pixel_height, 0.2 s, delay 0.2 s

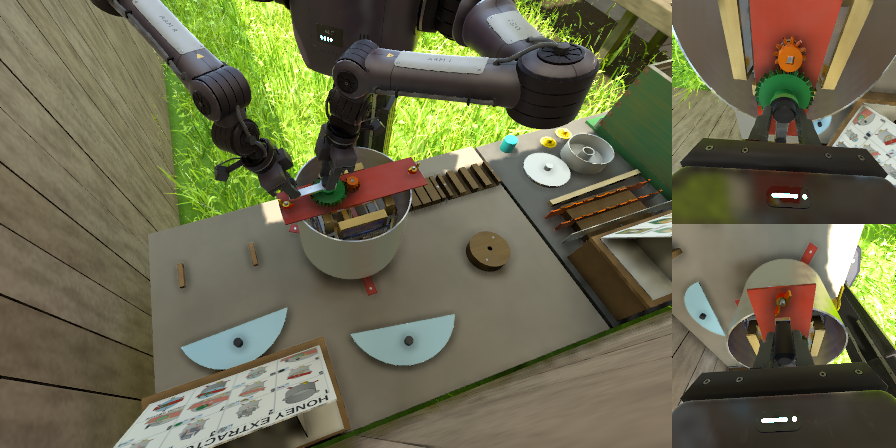R -109 621 485, 37 92 13, -33 0 94, 23. L -29 623 513, -24 97 -8, 33 0 -94, 33. Base. Camera 945, -1 85 53, 100 1 0

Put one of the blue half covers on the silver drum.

R292187324500500500518 L327178323500500500517 B500500500
